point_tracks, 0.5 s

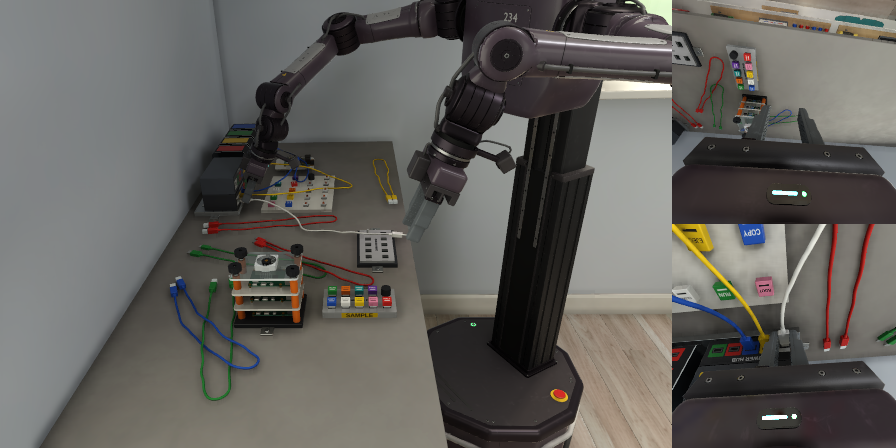R -241 -75 1420, -38 81 45, -4 47 -88, 15. L 121 3 820, -35 83 44, -1 46 -89, 40. Base. Camera 640, -3 -88 -47
0: (260.1, 157.0, 1.366)
1: (247.5, 192.7, 1.435)
2: (245.1, 198.1, 1.404)
10: (445.9, 157.6, 0.768)
11: (414.5, 234.3, 0.794)
12: (409.7, 216.4, 0.847)
base: (0.000, 0.000, 0.000)

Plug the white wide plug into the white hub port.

0: (256.1, 157.4, 1.366)
1: (243.0, 194.0, 1.429)
2: (241.5, 197.1, 1.411)
10: (446.4, 157.7, 0.768)
11: (415.0, 234.5, 0.793)
12: (410.2, 216.5, 0.847)
